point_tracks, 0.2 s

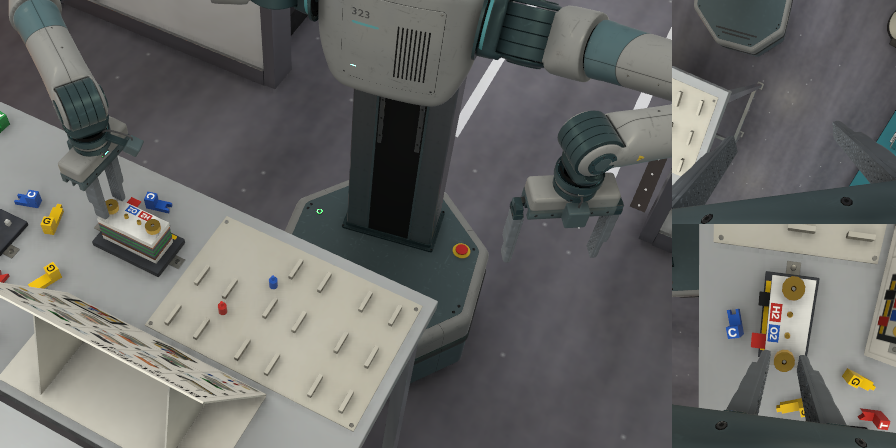R -411 -39 1649, -2 58 81, -49 70 -52, 37. L 340 41 1439, -2 58 81, 100 -5 6, 128. Base. Camera 2279, 2 -58 -81
0: (96.3, 159.1, 1.551)
1: (118.4, 190.8, 1.663)
2: (99.1, 212.2, 1.634)
10: (566.3, 203.6, 1.341)
11: (594.6, 246.4, 1.443)
12: (503.0, 251.4, 1.434)
base: (0.000, 0.000, 0.000)

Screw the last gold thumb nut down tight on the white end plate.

0: (96.1, 159.0, 1.551)
1: (108.9, 189.2, 1.665)
2: (108.7, 213.8, 1.632)
10: (566.4, 203.7, 1.341)
11: (594.7, 246.5, 1.444)
12: (503.1, 251.4, 1.434)
